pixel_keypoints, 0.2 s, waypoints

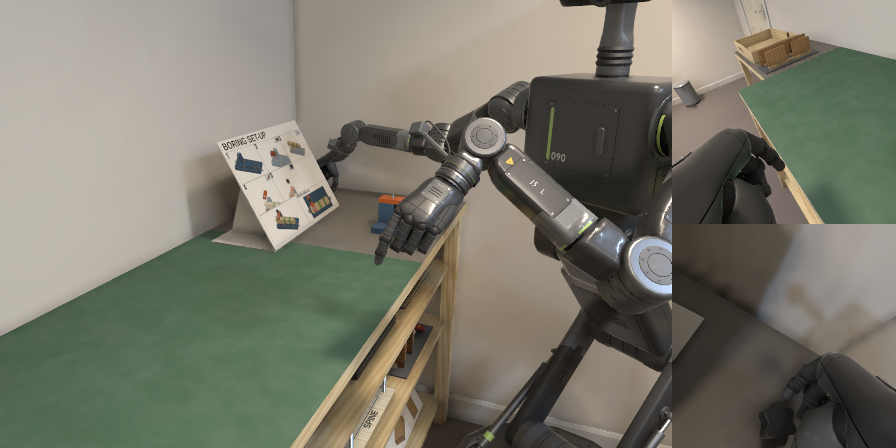R -35 -127 1836, 0 95 32, -82 -18 54, 33, tips 15 14 124, 15 80 125, 6 44 74, -10 40 66, -21 39 60. L 93 44 872, -36 81 46, 56 -20 80, 44, tips 14 -6 125, 15 -87 125, 6 -44 74, -10 -40 66, -21 -39 59. Base. Camera 498, 0 -95 -32

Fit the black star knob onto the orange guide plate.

R488392500494445502484442499t500507500i500495500m500500500r500500501l500500499 L588446500564532498547545502t500500500i500499500m500500500r500500500l500500500 B500500500
